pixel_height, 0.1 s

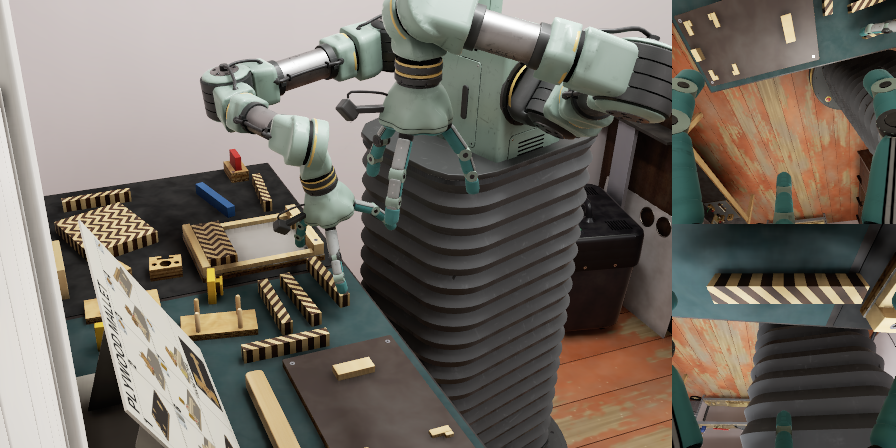R 20 749 1284, 28 95 14, 4 -16 99, 142, tips 0 -97 137, 85 49 136, -84 48 137. L 104 490 1013, 0 100 0, -61 0 80, 142, tips 0 82 147, 71 -41 147, -71 -41 147. Base. Camera 812, 0 47 88, 100 0 0

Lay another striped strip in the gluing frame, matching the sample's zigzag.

R347260046t500505503i496498503m502499502 L411187322500500500500 B500500500
